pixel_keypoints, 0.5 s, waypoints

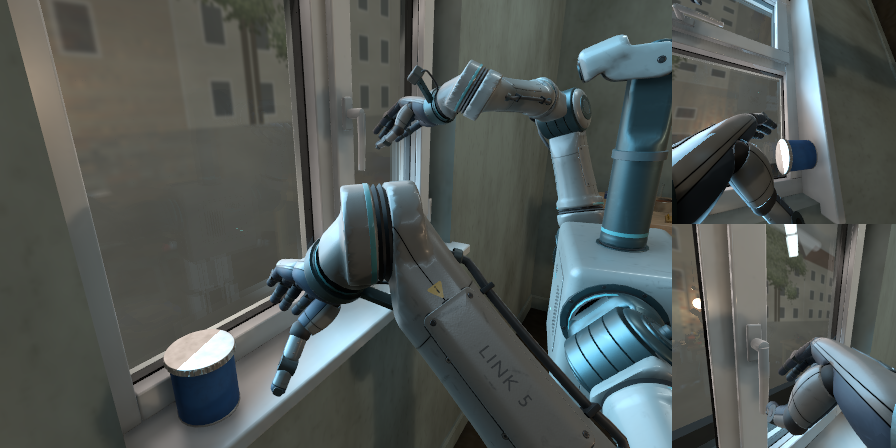R 94 -183 781, -64 57 52, 5 -64 76, 40, tips 15 20 122, 21 75 123, 4 75 123, -12 75 119, -27 77 107. L -59 142 440, -52 82 22, 6 29 -96, 93, tips 12 27 114, 21 -120 108, 4 -122 112, -12 -122 109, -29 -116 87. Camera 448, -4 -96 -29

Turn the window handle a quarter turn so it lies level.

R568335540528403541528385533t500501500i500500500m500500500r500500500l500500500 Lt503501499i500499499m500500500r500500500l500500500
